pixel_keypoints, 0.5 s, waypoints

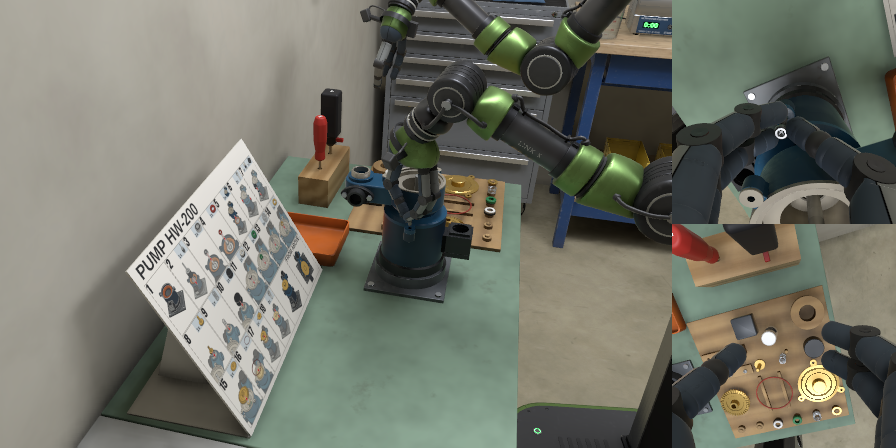R 106 -328 1459, -18 81 56, 41 -46 79, 54, tips 0 -37 146, 12 35 147, -12 35 147. L 126 -23 1137, -2 89 46, -74 -32 59, 1, tips 0 10 145, 12 -6 146, -12 -11 147. Base. Camera 740, 2 -85 -52

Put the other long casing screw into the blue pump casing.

R559198500540285498552270502t500500500i500500500m500501500 L573385508568480503576484506t500498499i500500501m500504499 B500500500
